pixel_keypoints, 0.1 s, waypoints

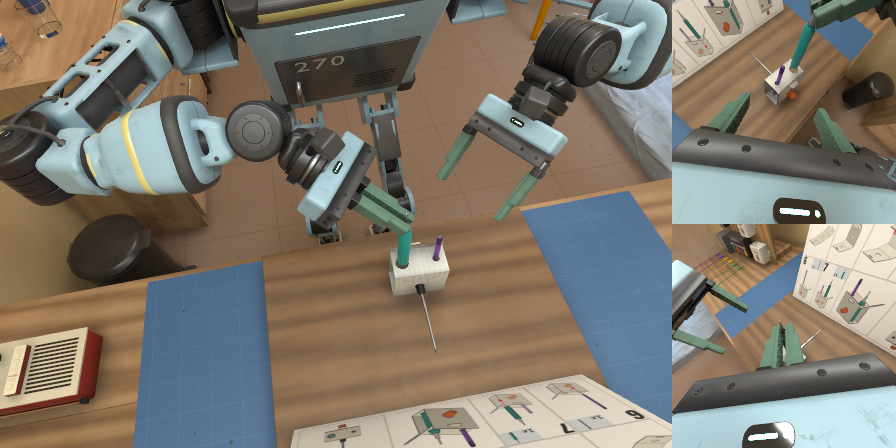R 83 -3 516, 84 53 14, -43 79 -43, 6. L 195 -46 574, -47 79 40, -66 -61 44, 90. Base. Camera 665, -9 -52 -85

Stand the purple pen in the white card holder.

R485420505566488502561506508 L690339500605418500666485501 B500500500
